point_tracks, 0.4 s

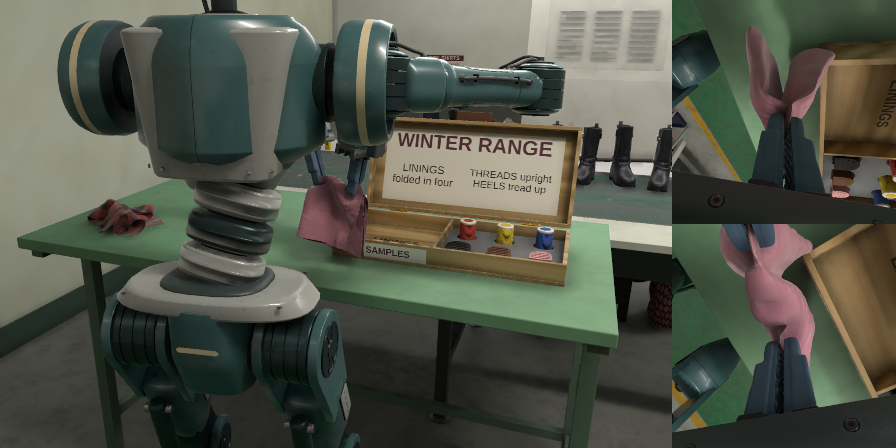R 36 -73 1248, -17 92 36, 61 -19 77, 3. L -35 -95 1298, 26 97 0, 65 -17 74, 4. Base. Camera 493, 0 -95 -31
0: (363.7, 129.3, 1.204)
1: (349.5, 187.8, 1.239)
2: (356.1, 186.1, 1.256)
10: (303.7, 123.0, 1.298)
11: (322.1, 177.3, 1.307)
12: (314.7, 178.7, 1.290)
base: (0.000, 0.000, 0.000)

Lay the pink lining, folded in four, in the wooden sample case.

0: (399.3, 136.9, 1.178)
1: (384.8, 196.3, 1.215)
2: (388.3, 193.9, 1.232)
10: (324.6, 131.5, 1.242)
11: (345.8, 186.7, 1.267)
12: (340.9, 189.0, 1.247)
